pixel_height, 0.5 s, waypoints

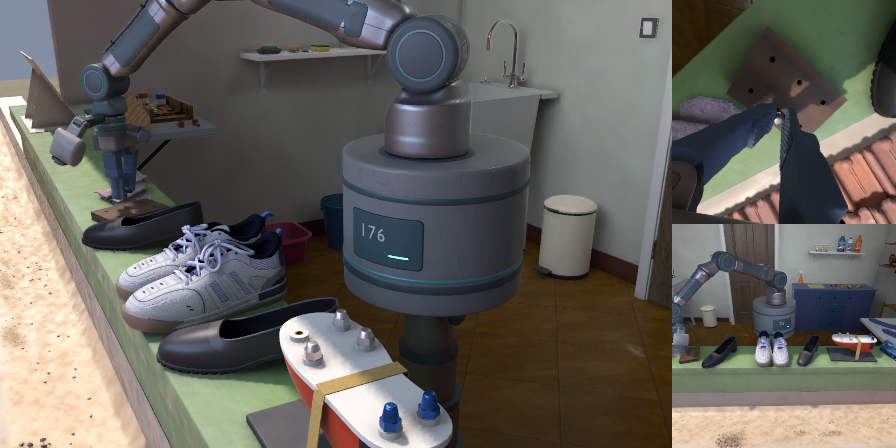R -486 415 1429, 1 100 -1, -37 0 -93, 12. Base. Camera 470, 0 33 95, 100 1 0

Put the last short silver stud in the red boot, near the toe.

R132179117499435500497 B500500500
